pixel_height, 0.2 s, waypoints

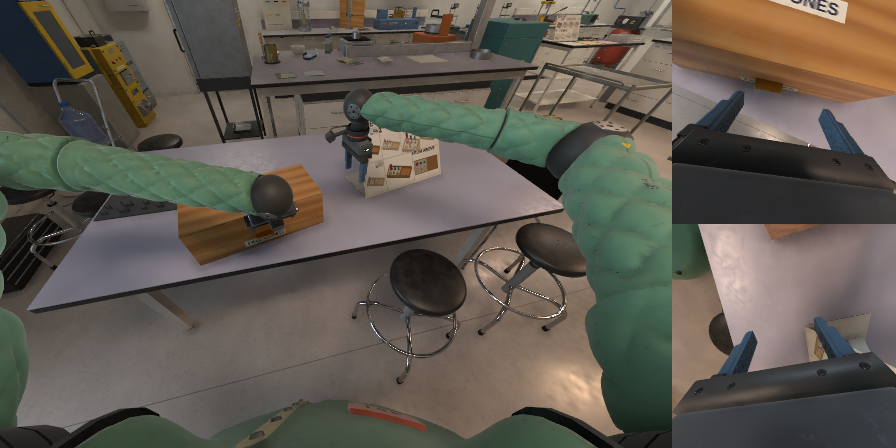R 65 429 658, 0 100 0, -45 0 89, 81. L -184 462 458, -26 82 50, 89 0 45, 105. Base. Head 0 46. Camera 621, 0 72 69, 100 0 0

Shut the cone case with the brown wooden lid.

R354171191 L274206203485500492500
